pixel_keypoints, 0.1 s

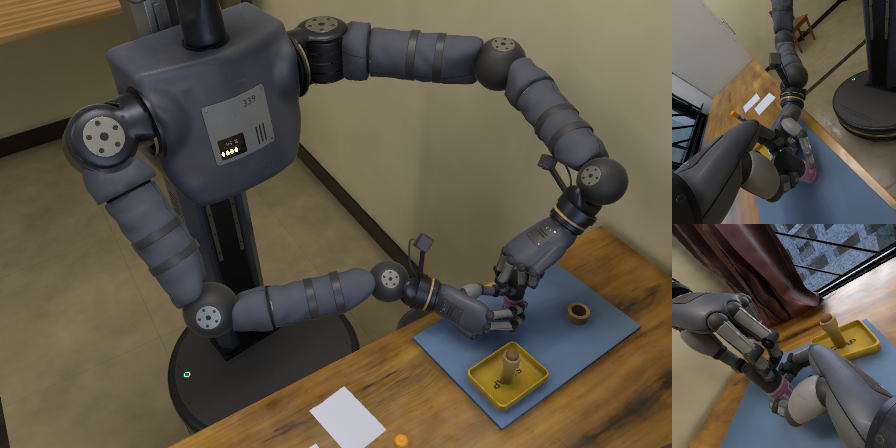R 310 138 1101, 89 -7 46, 40 61 -69, 26, tips 16 24 124, 25 65 126, 7 66 126, -10 43 56, -22 41 51. L 311 98 1067, 3 73 68, 92 -29 26, 25, tips 17 -26 124, 24 -66 126, 5 -65 125, -10 -43 56, -22 -42 51. Base. Camera 914, -5 -74 -67

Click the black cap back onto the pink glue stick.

R619629500665601502682631499t500498500i500502500m500502500r500499500l501499501 L691508500689579500669590501t500502500i500498500m499498500r500500500l500500500 B500500500
